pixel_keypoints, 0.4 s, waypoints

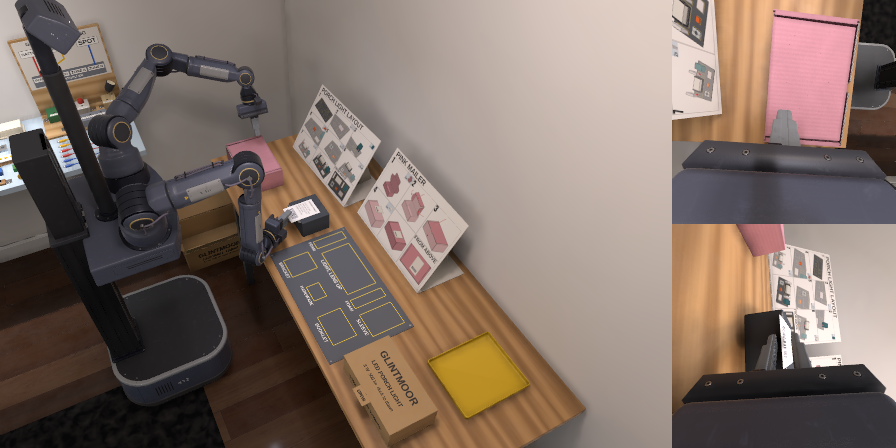R -174 -28 1944, 45 -57 69, 14 -72 -68, 20. L -314 -365 2163, 13 87 48, -90 31 -30, 0. Base. Camera 1485, 1 -68 -73

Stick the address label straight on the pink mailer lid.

R433516500451490497451484504 L415319500 B500500500
